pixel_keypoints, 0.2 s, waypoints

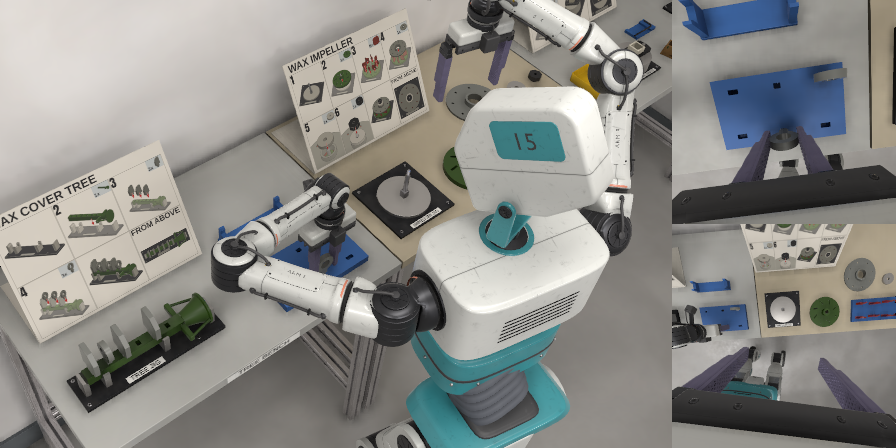R 276 -292 1791, -7 64 77, 89 -31 34, 128. L -30 95 1977, -8 64 77, 76 -46 46, 47. Base. Camera 1631, 7 -64 -77

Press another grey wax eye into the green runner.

R640225500 L490504493496544492477562494 B500500500
